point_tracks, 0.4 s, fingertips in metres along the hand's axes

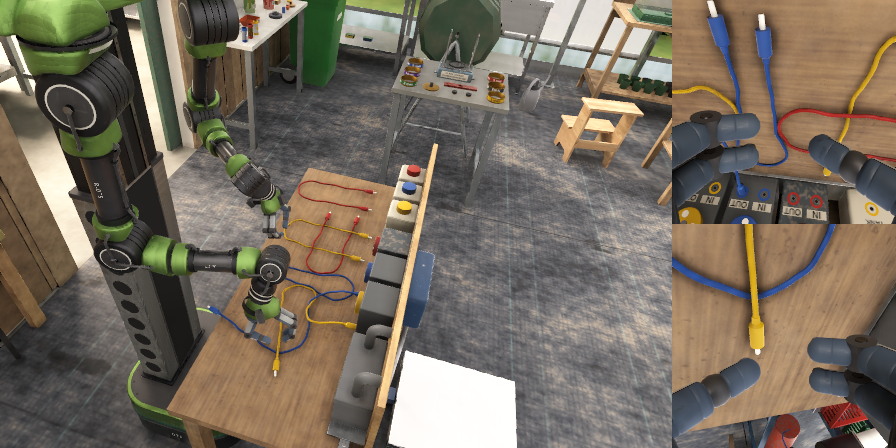R -151 302 1133, 28 84 46, 96 -28 -8, 30, tips 0 -24 130, 12 23 130, -12 23 131. L -169 27 1380, 22 85 48, 35 -53 77, 31, tips 0 25 129, 12 -23 130, -12 -23 130. Base. Camera 1895, 8 -74 -67
0: (260.1, 304.8, 1.077)
1: (267.7, 342.1, 1.135)
2: (286.1, 337.1, 1.131)
3 thumb: (0.000, -0.024, 0.130)
4 index: (0.012, 0.023, 0.130)
5 middle: (-0.012, 0.023, 0.131)
10: (270.4, 198.4, 1.322)
11: (285.1, 227.3, 1.400)
12: (278.0, 236.1, 1.361)
13 thumb: (0.000, 0.025, 0.129)
14 index: (0.012, -0.023, 0.130)
15 middle: (-0.012, -0.023, 0.130)
base: (0.000, 0.000, 0.000)

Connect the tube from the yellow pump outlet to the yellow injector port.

0: (255.6, 312.5, 1.085)
1: (259.7, 349.8, 1.141)
2: (278.1, 347.5, 1.134)
3 thumb: (0.000, -0.024, 0.129)
5 middle: (-0.012, 0.023, 0.130)
10: (270.6, 198.5, 1.322)
11: (285.3, 227.4, 1.400)
12: (278.2, 236.1, 1.361)
13 thumb: (0.000, 0.024, 0.129)
